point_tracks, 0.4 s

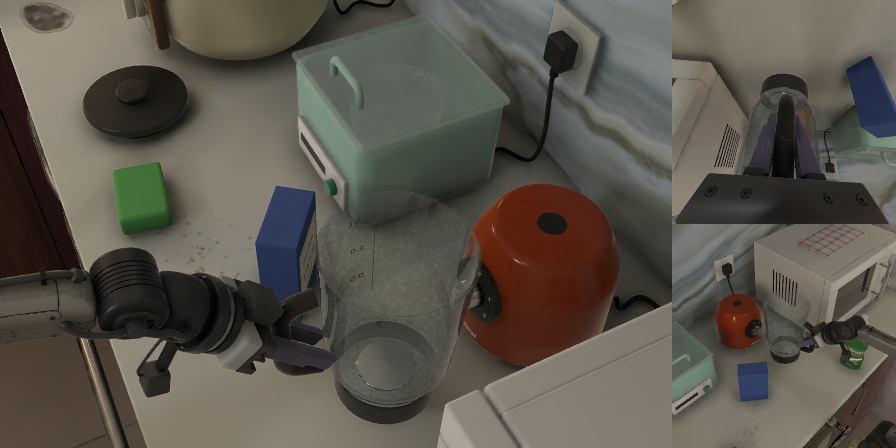R -20 125 830, 61 29 74, -41 -69 60, 20. Camera 867, 0 -66 -75
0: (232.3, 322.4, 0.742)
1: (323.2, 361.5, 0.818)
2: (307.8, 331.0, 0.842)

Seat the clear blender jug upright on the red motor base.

0: (222.8, 281.9, 0.695)
1: (318.6, 317.3, 0.777)
2: (310.4, 301.6, 0.789)
